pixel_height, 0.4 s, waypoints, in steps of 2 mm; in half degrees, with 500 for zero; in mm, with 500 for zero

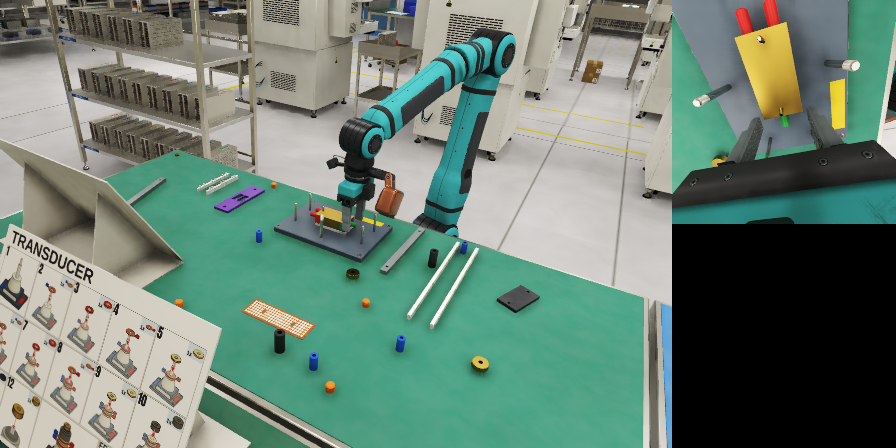R 79 610 1066, -1 100 0, 50 0 87, 63. Camera 1460, 3 50 86, 100 -6 0

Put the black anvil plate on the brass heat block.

R354214434501500500500
